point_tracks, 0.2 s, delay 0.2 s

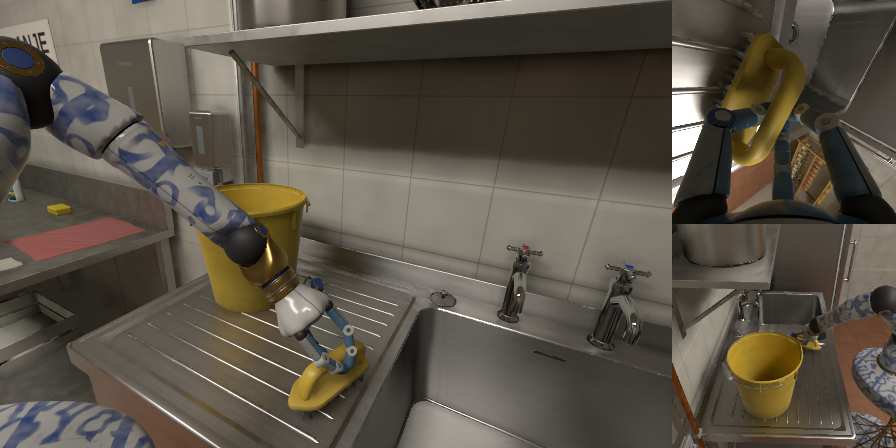R 12 228 513, 61 79 4, 52 -37 -77, 4, tips 0 -19 145, 7 3 146, -3 -1 146. Camera 1356, 3 -94 -33
0: (296.9, 305.3, 0.509)
1: (338.2, 363.1, 0.523)
2: (346.2, 362.7, 0.504)
3: (0.000, -0.019, 0.145)
4: (0.007, 0.003, 0.146)
5: (-0.003, -0.001, 0.146)

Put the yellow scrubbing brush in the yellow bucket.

0: (295.9, 293.2, 0.502)
1: (337.5, 351.7, 0.518)
2: (346.9, 350.6, 0.497)
3: (0.000, -0.011, 0.142)
4: (-0.009, -0.006, 0.136)
5: (0.013, -0.006, 0.135)
